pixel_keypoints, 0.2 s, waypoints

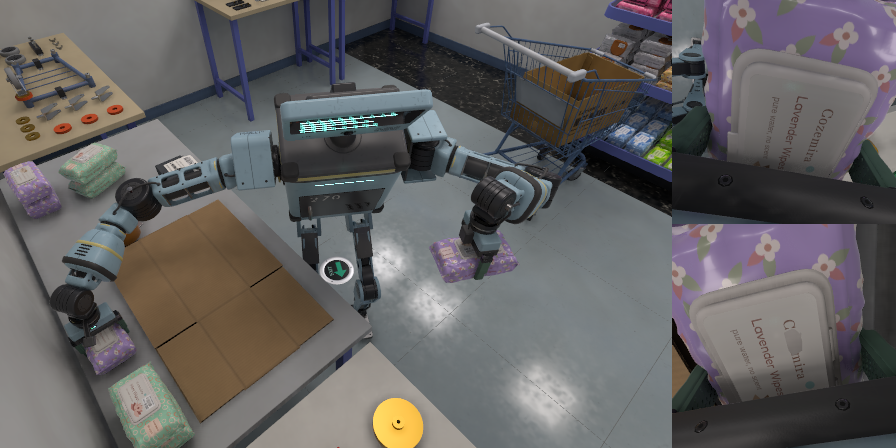R -658 334 1169, 0 69 72, -74 48 -46, 101. L 343 87 1033, 1 70 72, 13 71 -69, 98. Base. Camera 1098, -1 -68 -73

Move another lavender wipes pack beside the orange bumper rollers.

R253640501291654499252691503 L645500500641574502625525497 B500500500
